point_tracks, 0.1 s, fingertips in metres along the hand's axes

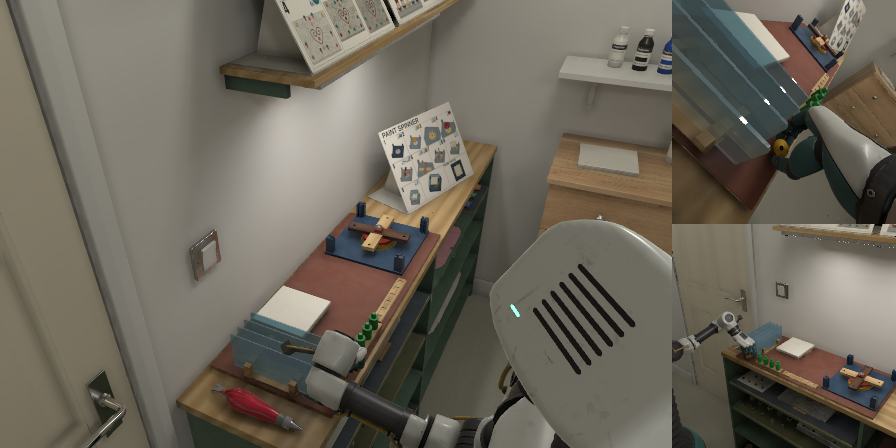R 9 350 1195, 1 84 54, 20 -53 83, 22, tips 15 28 124, 24 65 125, 6 65 125, -9 41 58, -21 40 53. Base. Camera 970, -1 -84 -54
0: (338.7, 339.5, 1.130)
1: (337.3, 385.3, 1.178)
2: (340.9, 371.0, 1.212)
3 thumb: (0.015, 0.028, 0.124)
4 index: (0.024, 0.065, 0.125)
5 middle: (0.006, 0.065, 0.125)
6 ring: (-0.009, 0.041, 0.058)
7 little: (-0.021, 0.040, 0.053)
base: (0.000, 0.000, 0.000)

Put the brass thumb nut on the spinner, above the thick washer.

0: (338.6, 332.2, 1.120)
1: (337.8, 376.0, 1.174)
2: (340.2, 366.8, 1.196)
3 thumb: (0.017, 0.046, 0.119)
4 index: (0.023, 0.056, 0.123)
5 middle: (0.006, 0.057, 0.122)
6 ring: (-0.010, 0.041, 0.057)
7 little: (-0.021, 0.041, 0.052)
